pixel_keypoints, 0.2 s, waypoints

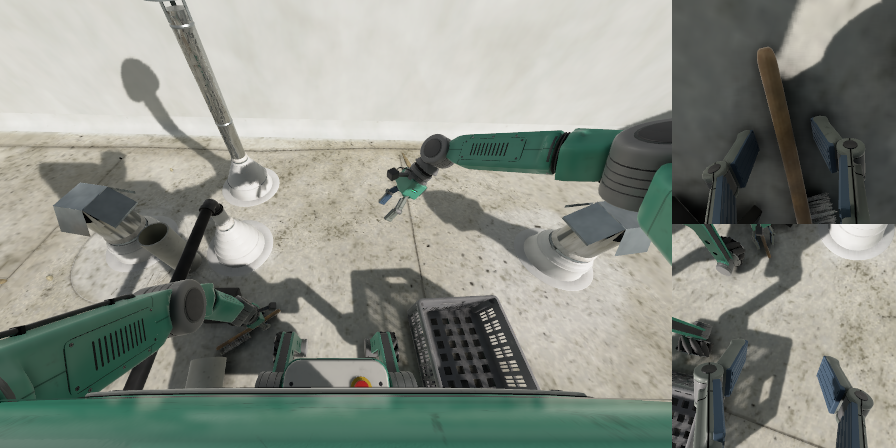R 155 -47 698, -50 63 59, -9 -72 69, 65. L -297 396 927, 11 51 86, 56 68 -47, 50. Base. Head 0 54. Camera 1001, 0 -58 -82

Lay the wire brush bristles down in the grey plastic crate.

R575434500552490501545463501 L415634501429646511426636490 B500500500 E499500
